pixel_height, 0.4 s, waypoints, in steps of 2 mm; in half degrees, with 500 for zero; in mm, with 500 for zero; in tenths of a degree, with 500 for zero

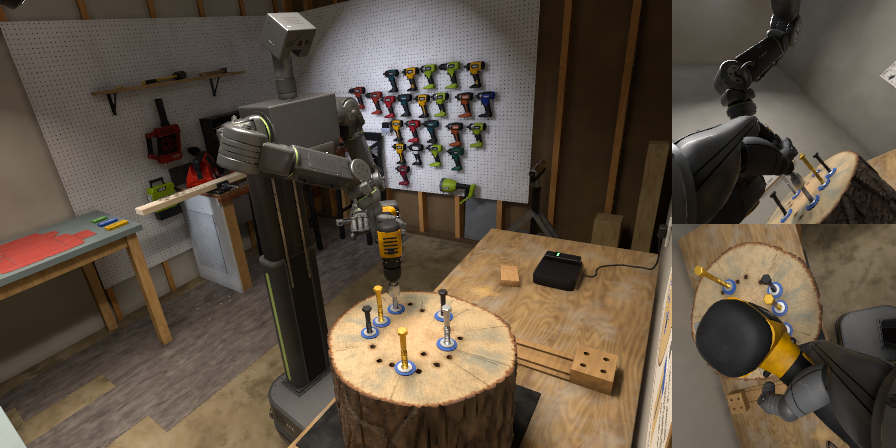R 117 441 927, 88 41 -25, -45 88 -13, 5, tips 29 26 94, 19 52 86, 4 36 76, -8 31 71, -23 44 70. L 4 497 1046, -2 58 -82, 5 82 57, 0, tips 29 -55 86, 17 -35 54, 5 -34 54, -8 -32 49, -19 -32 46. Base. Camera 1566, -5 38 92, 99 12 0

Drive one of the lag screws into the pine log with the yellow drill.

R401237562502501501495t497542480i496487457m499501465r500503467l503492467 L359243532500502503500t499500500i500500500m500500500r500500500l500500500 B500500500
